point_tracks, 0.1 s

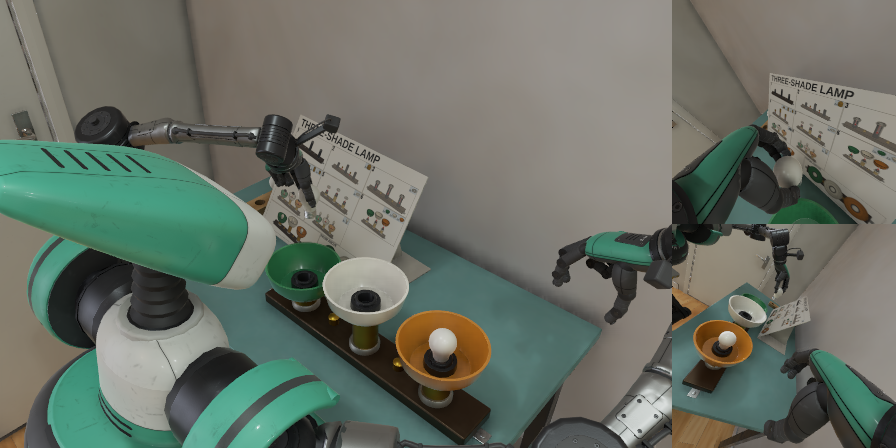R 366 105 803, -7 75 66, -56 -58 59, 70, tips 15 5 124, 23 90 125, 6 89 125, -10 40 66, -21 39 60. L -56 -62 1115, 30 73 61, 26 55 -79, 38, tips 15 -18 125, 24 -71 125, 6 -70 125, -10 -42 56, -22 -41 51. Base. Camera 823, -1 -82 -57
0: (619.6, 234.3, 0.724)
1: (612.2, 315.6, 0.777)
2: (560.8, 275.4, 0.830)
3: (0.015, 0.005, 0.124)
4: (0.023, 0.090, 0.125)
5: (0.006, 0.089, 0.125)
6: (-0.010, 0.040, 0.066)
7: (-0.021, 0.039, 0.060)
10: (286.0, 143.6, 1.041)
11: (310.4, 199.6, 1.092)
12: (304.2, 185.0, 1.137)
13: (0.015, -0.018, 0.125)
14: (0.024, -0.071, 0.125)
15: (0.006, -0.070, 0.125)
16: (-0.010, -0.042, 0.056)
17: (-0.022, -0.041, 0.051)
base: (0.000, 0.000, 0.000)

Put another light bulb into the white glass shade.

0: (619.9, 234.1, 0.724)
1: (612.4, 315.5, 0.776)
2: (561.1, 275.2, 0.829)
10: (299.1, 152.2, 0.993)
11: (323.1, 208.5, 1.049)
12: (317.9, 196.8, 1.083)
13: (0.016, -0.031, 0.123)
14: (0.023, -0.064, 0.124)
15: (0.006, -0.065, 0.123)
16: (-0.011, -0.042, 0.057)
17: (-0.021, -0.041, 0.052)
